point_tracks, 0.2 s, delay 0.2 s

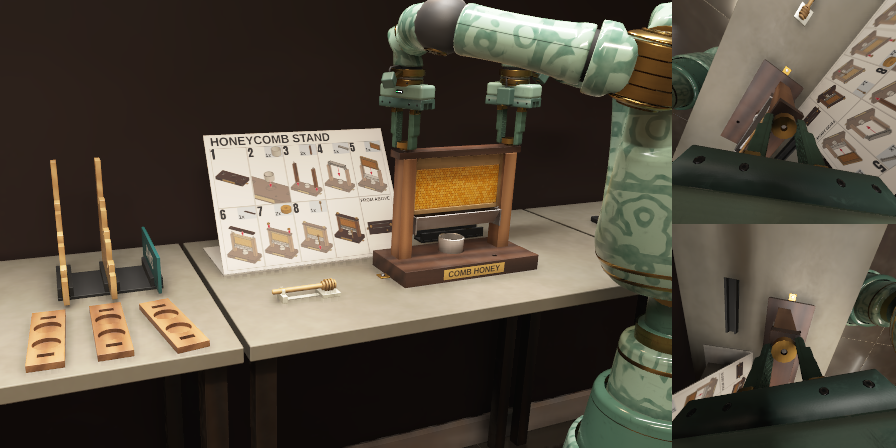R 390 -193 1506, -2 96 28, 72 21 -66, 32. L 144 -171 1405, -2 96 28, -71 -21 67, 31. Base. Camera 509, 2 -96 -28
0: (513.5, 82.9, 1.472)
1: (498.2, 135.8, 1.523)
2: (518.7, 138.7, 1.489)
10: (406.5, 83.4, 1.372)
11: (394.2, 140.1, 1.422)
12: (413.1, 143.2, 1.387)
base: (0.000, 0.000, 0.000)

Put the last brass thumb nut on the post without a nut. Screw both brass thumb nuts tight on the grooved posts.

0: (513.0, 82.6, 1.473)
1: (500.9, 135.7, 1.522)
2: (515.3, 138.3, 1.490)
10: (406.3, 83.2, 1.372)
11: (396.8, 140.1, 1.421)
12: (409.9, 142.9, 1.389)
